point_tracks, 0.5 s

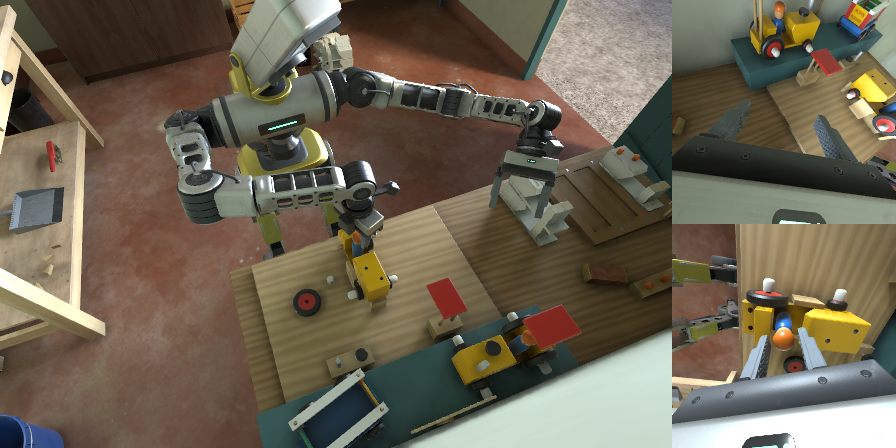R 52 30 870, 5 54 84, 66 61 -43, 39. L 412 -36 831, -21 97 12, -95 -23 20, 90. Base. Camera 918, -5 -54 -84
0: (357.0, 206.6, 0.770)
1: (348.4, 227.9, 0.883)
2: (365.5, 243.3, 0.858)
10: (529.1, 155.3, 0.816)
11: (489.8, 201.9, 0.842)
12: (540.1, 212.6, 0.820)
base: (0.000, 0.000, 0.000)

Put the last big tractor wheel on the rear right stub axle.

0: (334.2, 203.8, 0.735)
1: (334.6, 224.5, 0.854)
2: (350.4, 248.2, 0.810)
10: (529.2, 155.4, 0.816)
11: (489.8, 202.0, 0.842)
12: (540.1, 212.7, 0.820)
